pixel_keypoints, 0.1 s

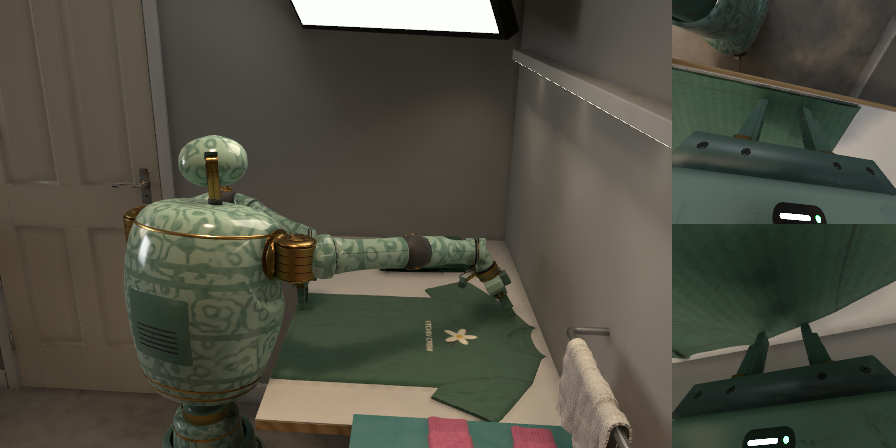R 512 250 1874, 53 82 22, 11 -32 94, 46. L -100 237 1939, 1 94 33, 12 -33 94, 45. Base. Camera 1708, -1 -94 -33

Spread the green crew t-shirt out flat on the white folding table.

R652577500 L466561500 B500500500
